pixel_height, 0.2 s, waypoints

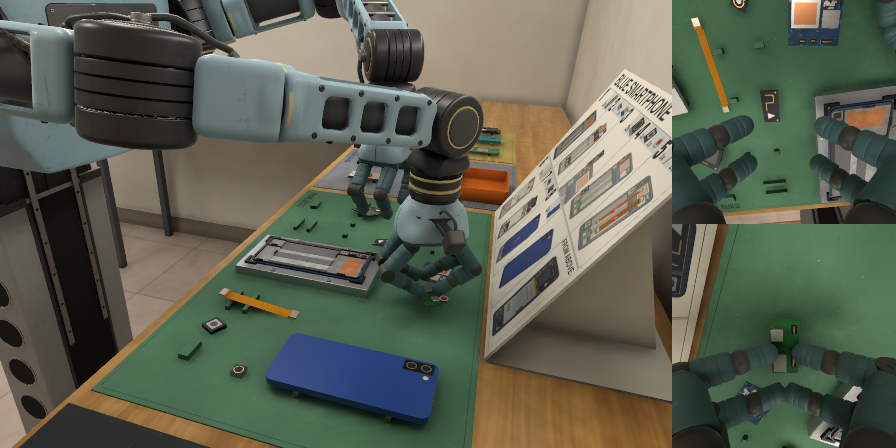R 118 337 520, 1 100 0, -99 1 -12, 10, tips 19 -12 109, 19 14 109, -19 7 108, -19 -6 108. L 75 283 660, 0 100 0, -46 0 -89, 44, tips 19 30 114, 19 -30 114, -19 -30 114, -19 30 114. Base. Camera 349, 1 42 91, 100 -2 0

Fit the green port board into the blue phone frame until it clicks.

R423287019500501501490t500503499i500496498m500498499r500502499 L382210065500500500499t500500500i500500500m500500500r500500500 B500500500
